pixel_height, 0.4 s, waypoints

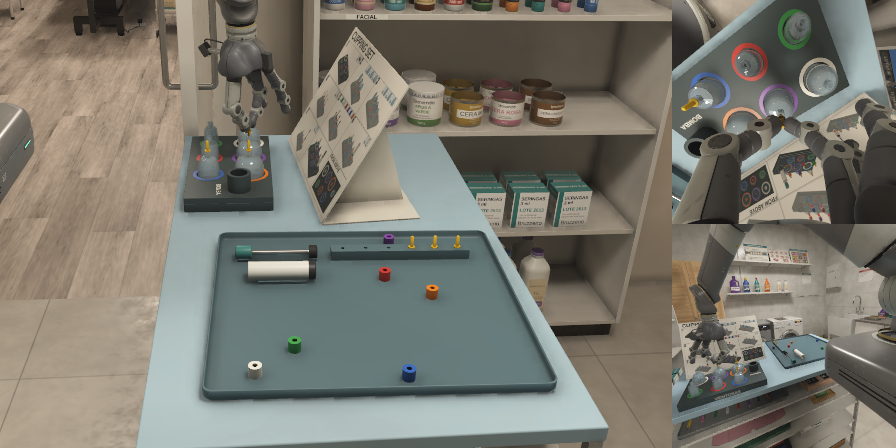R -163 587 1584, 5 100 8, 49 -9 87, 1, tips 0 -15 175, 30 95 176, 0 9 178, -30 95 176. Base. Camera 703, 1 46 89, 100 -3 0

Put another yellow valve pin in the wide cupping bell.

R248123107500500500499t500507497i500500500m500489495r500500500 B500500500
